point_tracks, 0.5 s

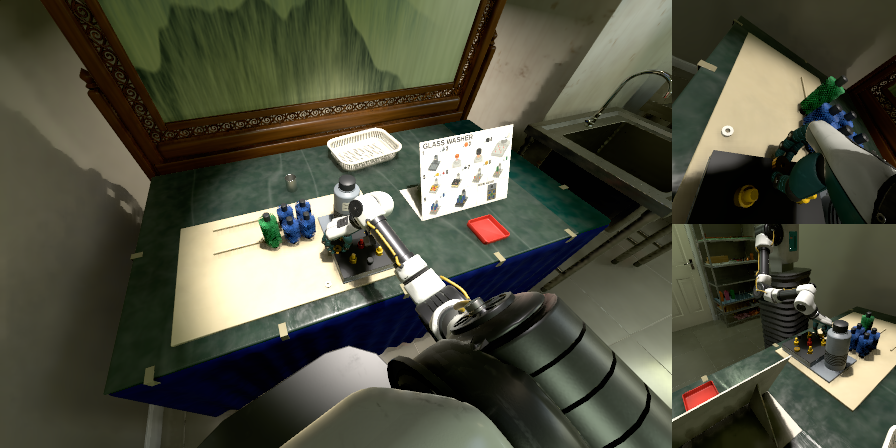R 6 82 814, 0 65 76, -100 -6 4, 19, tips 15 30 124, 24 63 125, 6 65 125, -10 41 57, -21 40 52. Base. Head -32 49. Camera 745, 0 -65 -76
0: (337.1, 224.4, 0.723)
1: (342.7, 248.2, 0.813)
2: (330.9, 247.5, 0.815)
3: (0.015, 0.030, 0.124)
4: (0.024, 0.063, 0.125)
5: (0.006, 0.065, 0.125)
6: (-0.010, 0.041, 0.057)
7: (-0.021, 0.040, 0.052)
base: (0.000, 0.000, 0.000)
head: (-0.550, 0.851)

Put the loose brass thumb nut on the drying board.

0: (334.9, 220.0, 0.711)
1: (338.5, 244.3, 0.802)
2: (331.1, 244.2, 0.802)
3: (0.017, 0.046, 0.120)
4: (0.023, 0.056, 0.123)
5: (0.006, 0.059, 0.122)
6: (-0.010, 0.042, 0.056)
7: (-0.021, 0.041, 0.051)
head: (-0.548, 0.850)
